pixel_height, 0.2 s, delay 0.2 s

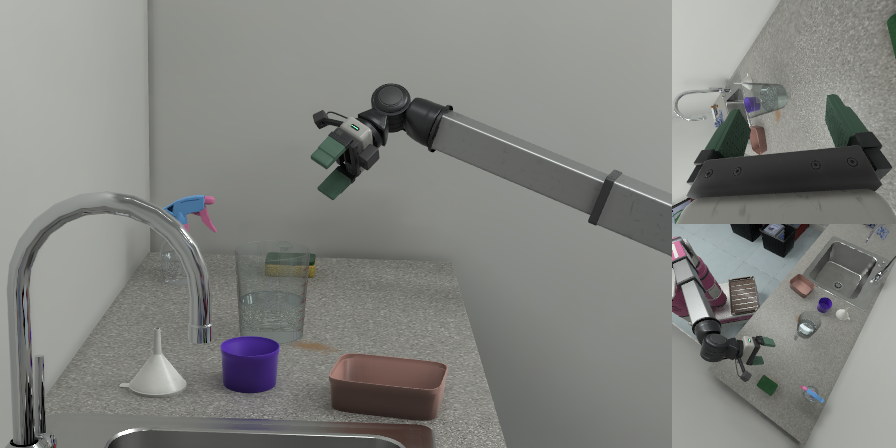R -7 383 1976, -64 61 -47, 12 68 72, 94. Camera 601, 1 23 97, 100 -3 0

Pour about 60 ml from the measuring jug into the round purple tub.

R318185202520471506500
